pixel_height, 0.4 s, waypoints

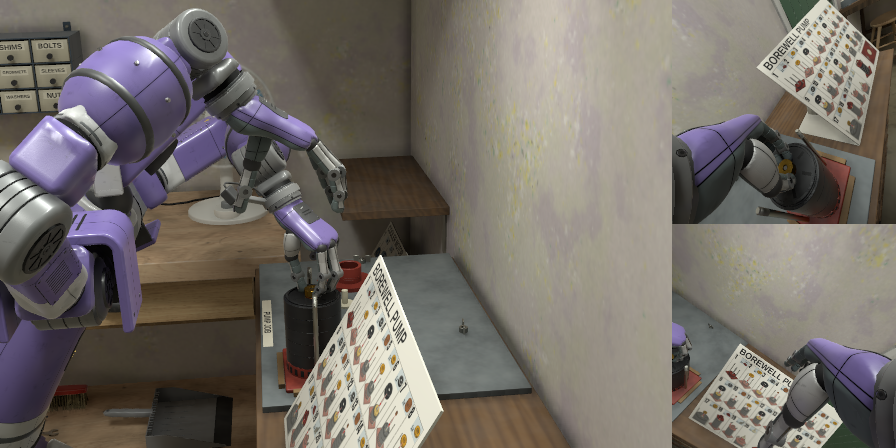R -67 313 989, 0 100 0, 99 0 10, 96, tips 15 -12 123, 21 106 124, 4 106 125, -13 107 122. L -54 543 1251, -1 100 1, -85 -1 53, 18, tips 15 -31 124, 24 -64 125, 6 -64 125, -10 -42 56. Base. Camera 707, -1 33 94, 100 3 0

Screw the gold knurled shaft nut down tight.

R287200393 L310286164500591500485t501477492i498511496m500511495r500499499
